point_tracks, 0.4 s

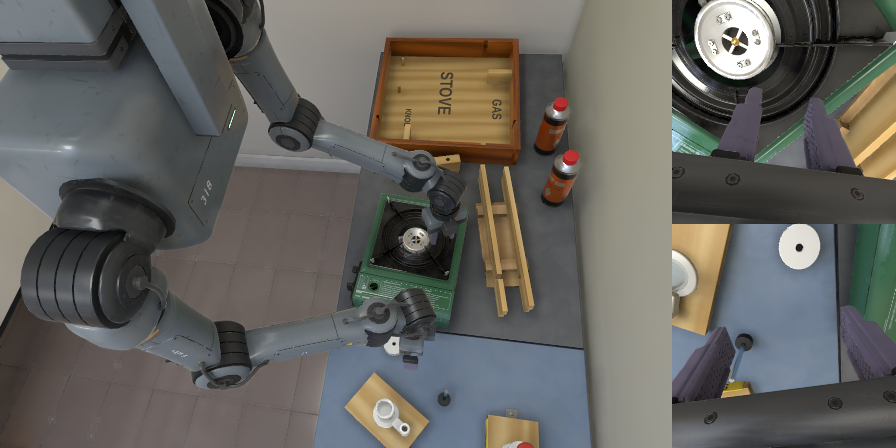R 173 267 1120, 13 50 86, 16 -86 48, 94. L 269 28 1270, 12 49 86, 94 -32 5, 38. Base. Camera 1262, -13 -50 -86
0: (412.1, 324.5, 1.016)
1: (409.4, 367.0, 1.092)
2: (413.9, 317.5, 1.147)
10: (443.3, 209.7, 1.167)
11: (450.8, 230.3, 1.272)
12: (429.5, 237.7, 1.269)
base: (0.000, 0.000, 0.000)

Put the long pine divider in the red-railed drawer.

0: (412.1, 324.1, 1.016)
1: (409.4, 366.6, 1.092)
2: (413.9, 317.1, 1.147)
10: (444.3, 215.3, 1.169)
11: (452.2, 236.4, 1.273)
12: (430.4, 242.5, 1.272)
